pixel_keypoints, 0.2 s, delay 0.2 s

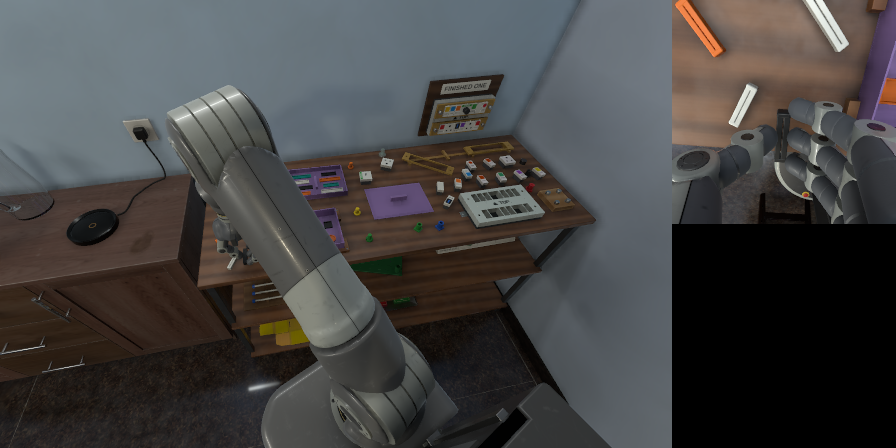R -284 89 945, -1 64 77, 98 -16 14, 8, tips 0 -18 175, 30 13 178, 0 13 178, -30 13 178. Base. Camera 842, 0 -65 -76

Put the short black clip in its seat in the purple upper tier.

R401476420407518430414518426t500509497i500496499m500496499r500497499 B500500500
